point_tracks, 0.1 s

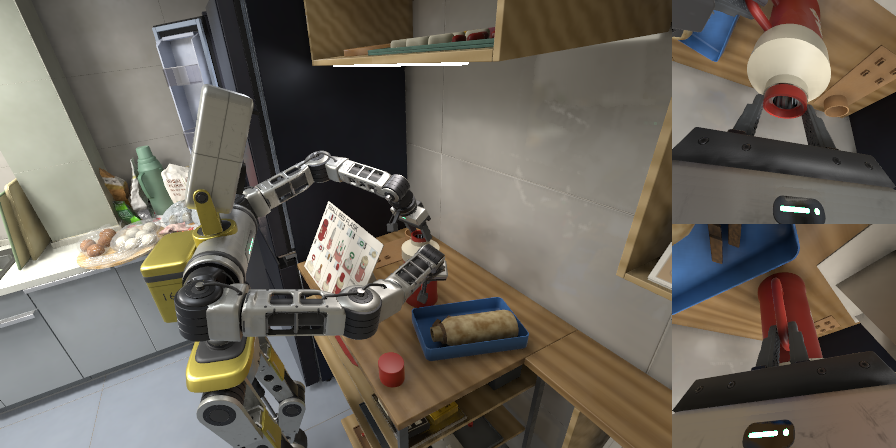R 271 174 1060, 15 41 90, -99 5 14, 14. L 269 30 1087, 48 63 61, -55 -32 77, 54. Base. Camera 1630, -12 -88 -46
0: (425.6, 267.8, 0.952)
1: (427.9, 278.8, 1.057)
2: (416.8, 279.2, 1.062)
10: (406.2, 207.8, 1.014)
11: (411.1, 228.7, 1.115)
12: (428.4, 236.6, 1.059)
base: (0.000, 0.000, 0.000)

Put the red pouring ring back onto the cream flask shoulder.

0: (425.8, 267.7, 0.952)
1: (425.9, 278.8, 1.058)
2: (419.0, 279.0, 1.061)
10: (406.7, 207.8, 1.015)
11: (412.3, 229.6, 1.113)
12: (427.2, 236.6, 1.063)
